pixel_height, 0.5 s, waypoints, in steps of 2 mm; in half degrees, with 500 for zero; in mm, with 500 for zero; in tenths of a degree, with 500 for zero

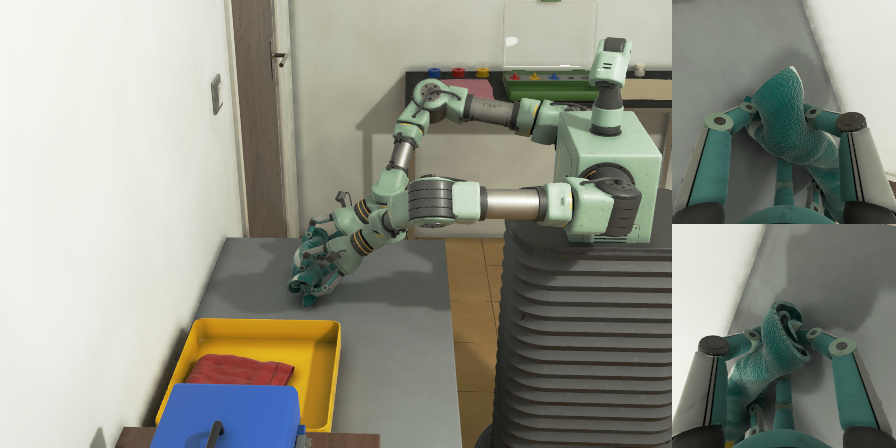R -81 1037 1946, -79 61 6, 61 79 -4, 32, tips 0 -28 147, 18 11 146, -19 11 146. L -92 1037 1780, -79 61 5, -61 -79 4, 37, tips 0 26 147, 22 -14 146, -24 -14 146. Base. Camera 1891, -1 45 89, 100 2 0

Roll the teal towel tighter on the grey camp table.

R330254415499500488498t500501500i500499500m502499499 L324288415499500488498t500499500i500501500m502500501 B499500500
